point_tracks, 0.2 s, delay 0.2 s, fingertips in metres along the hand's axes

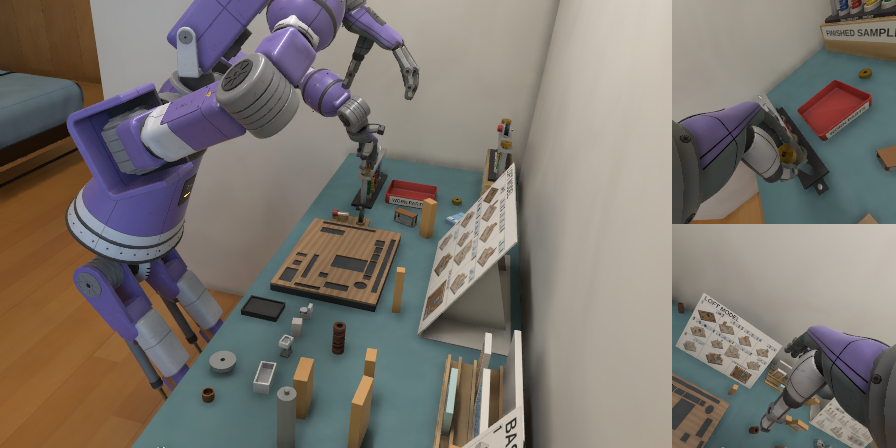R 77 -248 998, -6 88 47, 96 17 -21, 96, tips 15 -12 123, 21 106 124, 4 106 125, -13 107 122. L 92 -169 1654, -5 88 47, -38 42 -82, 35, tips 15 -21 125, 24 -72 126, 7 -72 125, -10 -40 66. Base. Camera 1552, 6 -88 -47
0: (383.7, 15.7, 0.942)
1: (346.3, 81.9, 1.011)
2: (409.0, 89.7, 0.986)
3 thumb: (0.015, -0.012, 0.123)
4 index: (0.021, 0.106, 0.124)
5 middle: (0.004, 0.106, 0.125)
6 ring: (-0.013, 0.107, 0.122)
10: (368.7, 128.1, 1.598)
11: (362.5, 169.7, 1.631)
12: (368.6, 163.5, 1.677)
13 thumb: (0.015, -0.021, 0.125)
14 index: (0.024, -0.072, 0.126)
15 middle: (0.007, -0.072, 0.125)
16 ring: (-0.010, -0.040, 0.066)
base: (0.000, 0.000, 0.000)

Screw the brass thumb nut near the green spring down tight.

0: (383.3, 15.6, 0.942)
1: (346.0, 81.9, 1.011)
2: (408.7, 89.6, 0.986)
10: (368.6, 128.5, 1.598)
11: (362.8, 168.8, 1.640)
12: (367.6, 165.0, 1.669)
13 thumb: (0.016, -0.038, 0.121)
14 index: (0.023, -0.062, 0.124)
15 middle: (0.006, -0.063, 0.123)
16 ring: (-0.010, -0.040, 0.064)
